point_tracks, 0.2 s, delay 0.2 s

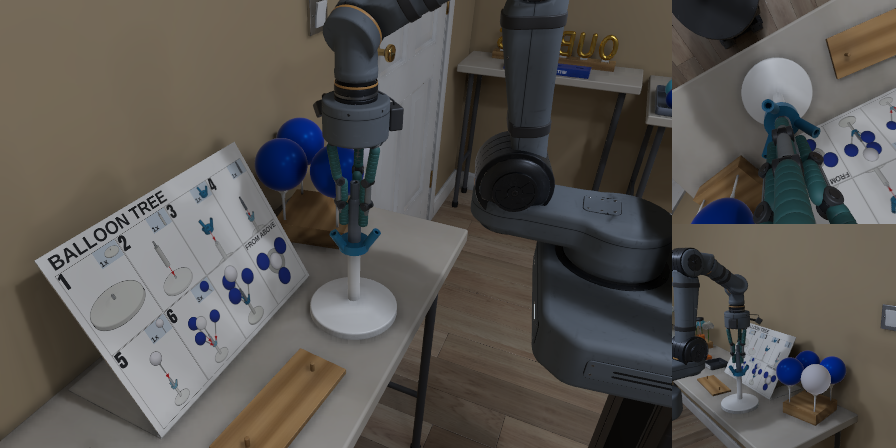R 31 -16 879, 1 85 53, -21 52 -83, 21. Base. Camera 1440, -1 -85 -53
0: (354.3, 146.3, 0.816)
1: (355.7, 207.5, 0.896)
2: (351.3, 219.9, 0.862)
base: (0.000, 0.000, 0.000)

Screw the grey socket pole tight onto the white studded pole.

0: (355.3, 146.4, 0.815)
1: (358.0, 204.2, 0.905)
2: (350.3, 223.7, 0.853)
